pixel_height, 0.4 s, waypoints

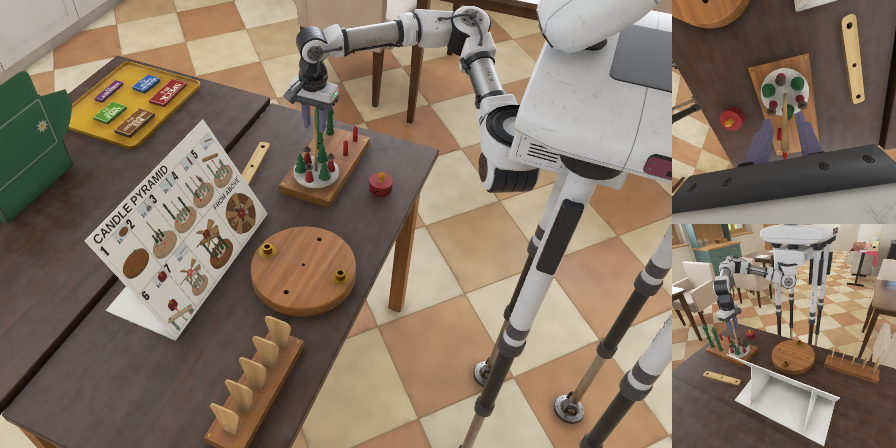R -52 947 1216, 0 100 0, -92 1 40, 32. Base. Camera 1146, 0 73 68, 100 0 0

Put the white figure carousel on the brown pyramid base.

R314128186500500500500 B500500500
